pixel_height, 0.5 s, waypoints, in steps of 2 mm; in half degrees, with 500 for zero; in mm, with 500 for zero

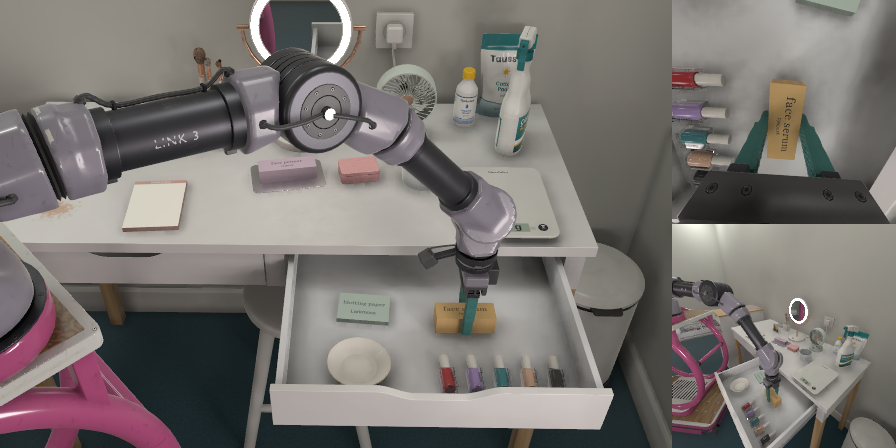R 225 934 857, 0 100 0, 1 0 100, 39. Camera 1606, 0 64 77, 100 1 0

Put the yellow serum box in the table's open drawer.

R464318334500500500529
